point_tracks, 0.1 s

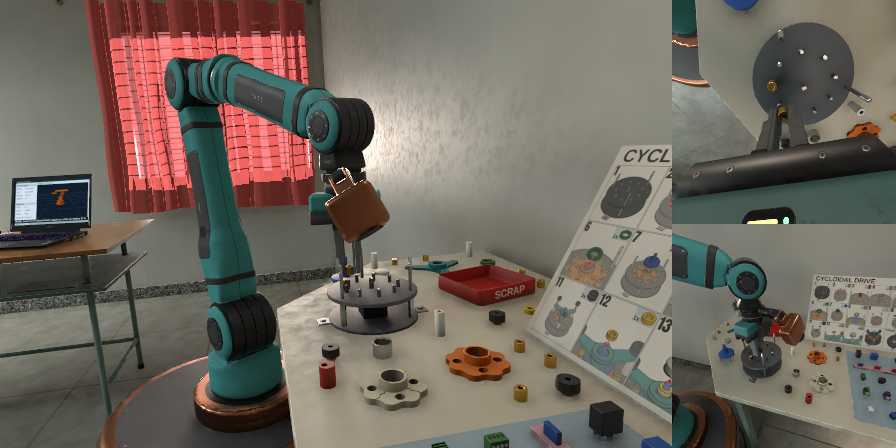R 22 68 699, 7 98 16, 99 -5 -9, 13. Camera 282, -6 -98 -17
0: (343.8, 191.3, 0.680)
1: (338.5, 264.8, 0.701)
2: (358.4, 264.0, 0.698)

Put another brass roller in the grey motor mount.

0: (340.5, 198.0, 0.683)
1: (338.8, 270.8, 0.704)
2: (351.0, 270.4, 0.702)
